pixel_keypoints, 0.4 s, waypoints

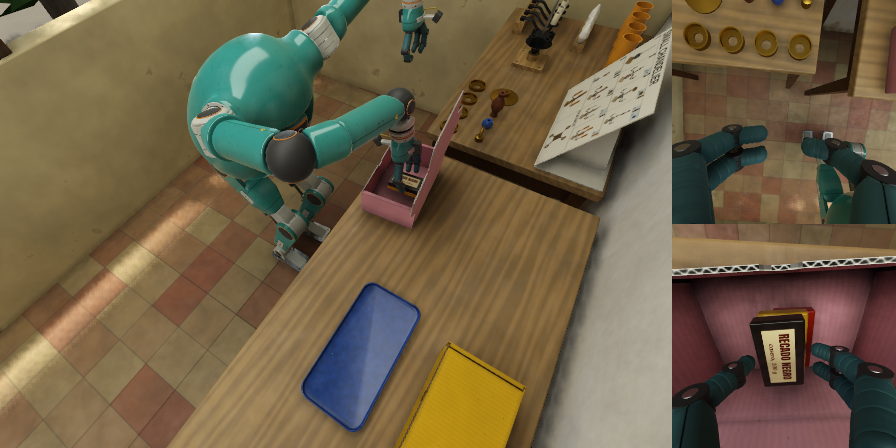R 199 -129 926, 25 60 76, 47 -76 45, 62, tips 0 -41 145, 12 37 146, -12 39 146. L 245 -525 1042, 20 60 78, -52 74 -43, 32, tips 0 25 130, 12 -24 130, -12 -24 130. Base. Camera 785, -6 -53 -84

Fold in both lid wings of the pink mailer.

R567358449566427456576399453t500501500i500501500m500499500 L576188500572257498581242502t500500500i500501500m500500500 B500500500
